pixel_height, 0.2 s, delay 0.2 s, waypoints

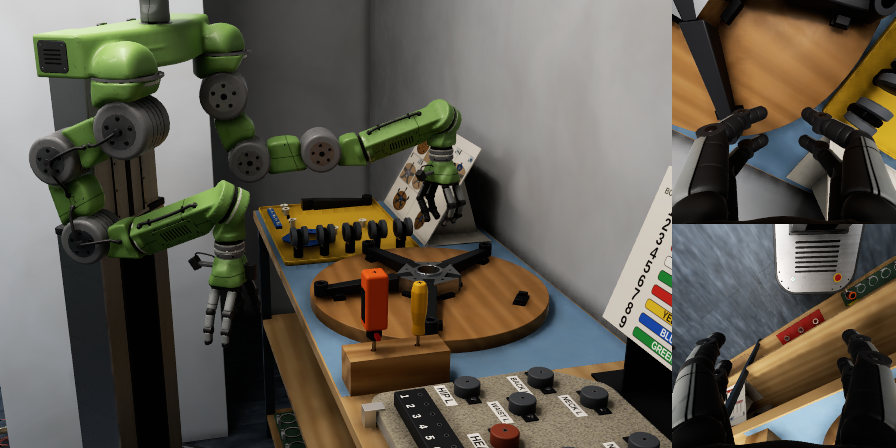R -214 724 1536, 0 100 0, 32 0 95, 126, tips 18 -74 147, 18 74 147, -18 74 147, -18 -74 147. L 257 657 2009, 1 100 -4, -68 3 73, 37, tips 19 27 146, 18 -27 147, -18 -27 147, -18 26 146. Base. Camera 782, 0 32 95, 100 1 0

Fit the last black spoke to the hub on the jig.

R233323059500500500500 L411200135502514498501t500500500i500500500m500500500r500500500
